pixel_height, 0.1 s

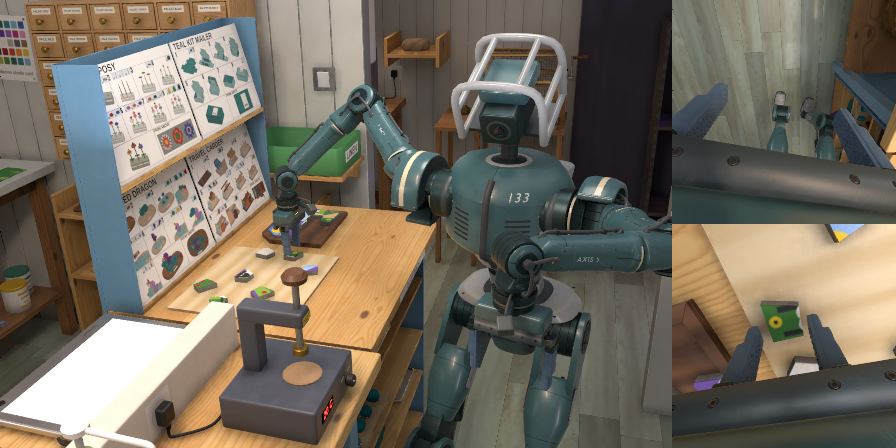R -172 840 1827, 0 100 1, -40 1 -92, 47. L 248 676 949, 0 100 0, -82 0 57, 110. Base. Camera 886, -2 39 92, 100 5 0

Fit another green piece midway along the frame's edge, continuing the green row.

R291249034499501500500 L509369211 B500500500
